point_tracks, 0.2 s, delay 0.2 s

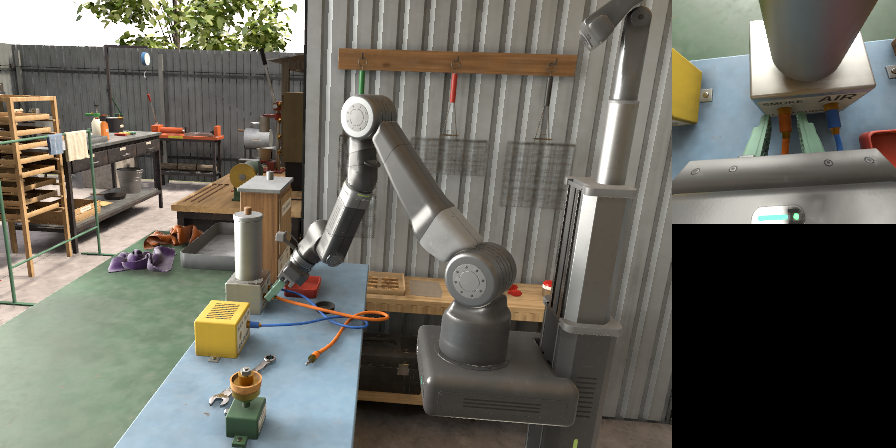R -181 194 1443, -66 71 25, 10 -25 96, 32. Base. Camera 618, 3 -97 -26
0: (297.7, 262.7, 1.412)
1: (268.3, 295.9, 1.418)
2: (272.4, 288.9, 1.468)
base: (0.000, 0.000, 0.000)

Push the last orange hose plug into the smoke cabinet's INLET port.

0: (299.3, 260.4, 1.409)
1: (269.8, 293.8, 1.414)
2: (273.7, 286.8, 1.464)
